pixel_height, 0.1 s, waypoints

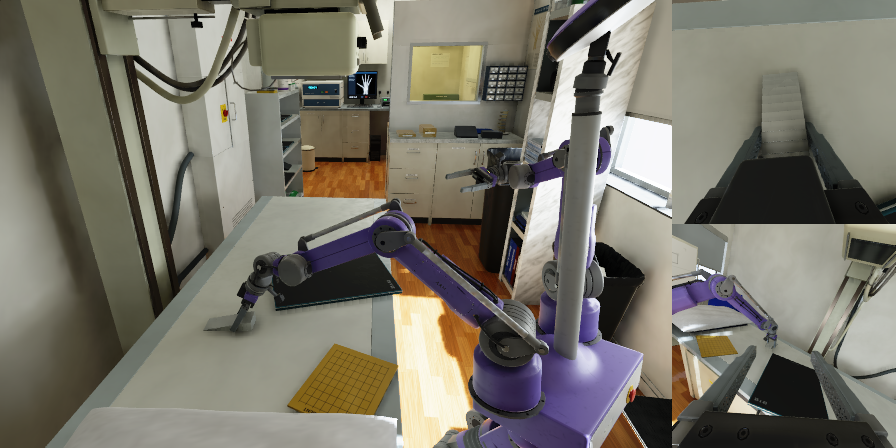R 415 385 1265, -94 7 -33, -34 -25 91, 80. L -326 757 997, -50 87 1, 3 0 100, 60. Camera 775, 0 39 92, 100 1 0

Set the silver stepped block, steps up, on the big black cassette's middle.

L235308063500500500490
